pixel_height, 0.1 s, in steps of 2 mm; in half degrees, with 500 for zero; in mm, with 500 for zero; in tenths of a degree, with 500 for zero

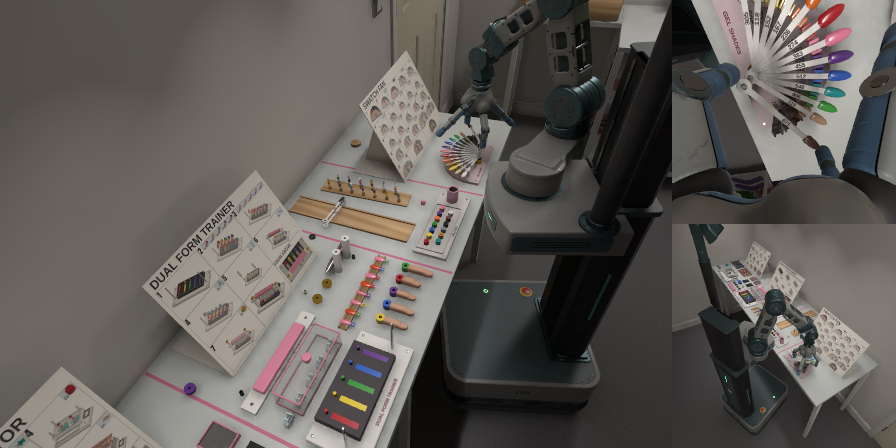R 384 846 1316, 0 100 0, -11 0 99, 132, tips 0 -75 157, 121 0 141, 0 76 157, -122 0 140. Base. Camera 1721, -7 68 73, 99 10 0

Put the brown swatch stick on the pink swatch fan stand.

R474131438500500500497t500501500i500500500m500499500r500500500 B500500500
